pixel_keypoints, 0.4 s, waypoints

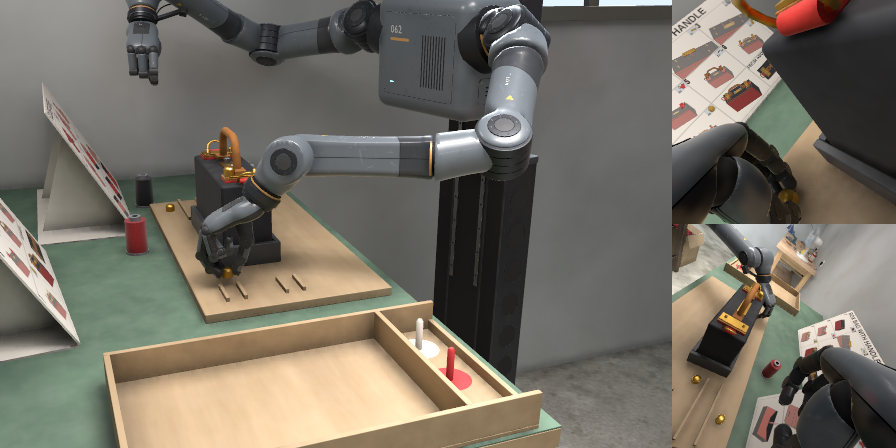R -404 -306 1621, -1 95 32, 12 32 -94, 9, tips 17 29 107, 25 64 109, 6 44 75, -13 40 67. L -185 73 1262, -2 95 33, 100 1 3, 11, tips 16 -32 123, 25 -59 125, 6 -61 124, -13 -40 58. Base. Camera 519, 1 -95 -32

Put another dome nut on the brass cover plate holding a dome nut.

R312207500317288502315292498t500500501i500500500m500500500r500500500 L393396484400499487389501482t501489497i499506498m500505498r500499498 B500500500
